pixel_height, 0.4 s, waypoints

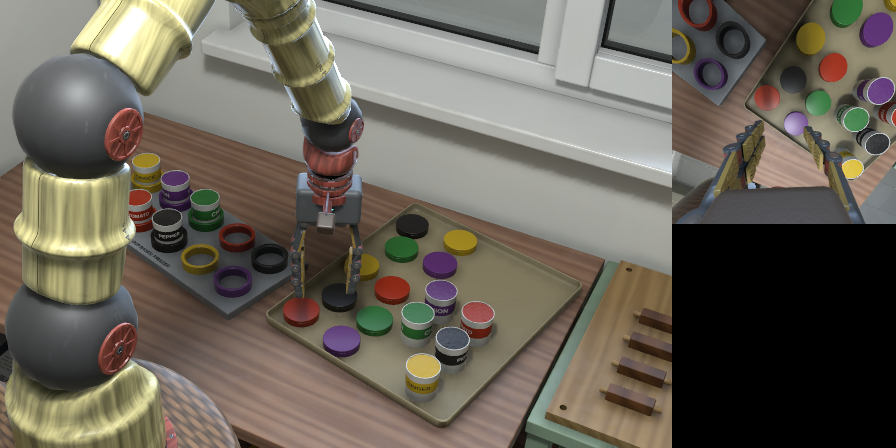R 7 995 1173, -1 100 0, 100 1 -1, 63. Base. Camera 1117, 1 60 80, 100 -2 0

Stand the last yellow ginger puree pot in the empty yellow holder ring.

R413334106499500499500 B500500500
